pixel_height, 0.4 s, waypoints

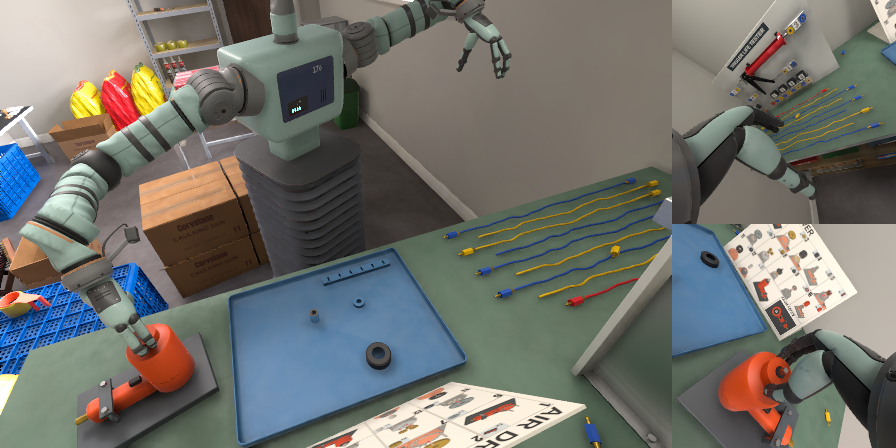R -365 456 298, 0 100 0, 63 0 -78, 34, tips 12 16 104, 20 62 105, 6 62 105. L 309 247 813, 0 100 0, -68 0 74, 81, tips 13 10 103, 18 -89 104, 3 -90 105. Base. Camera 609, -6 64 77, 100 10 0

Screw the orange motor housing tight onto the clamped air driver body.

R143335154500591499486t502512498i499493499m500493498 L478069362500500500500 B500500500
